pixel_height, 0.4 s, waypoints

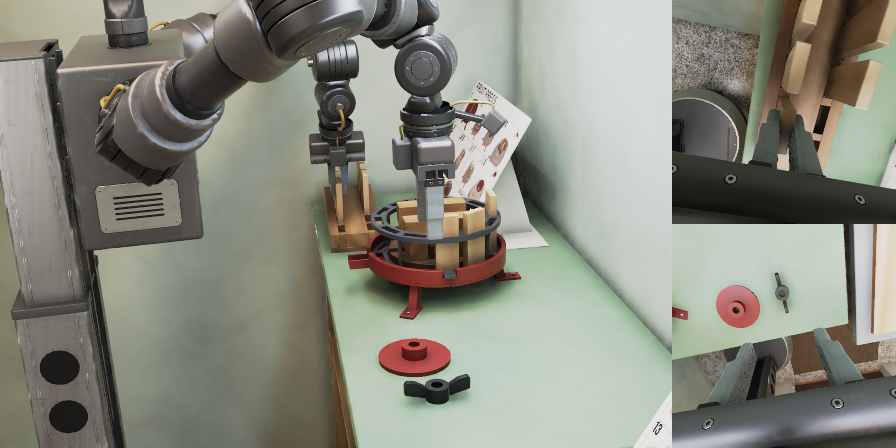R 102 405 1119, 0 100 0, 9 0 -100, 60. L -26 564 1793, -2 97 25, 100 0 5, 11. Base. Camera 676, -2 34 94, 100 6 0

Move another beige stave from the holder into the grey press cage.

R429220271500500500500 L340132231500508499489 B500500500
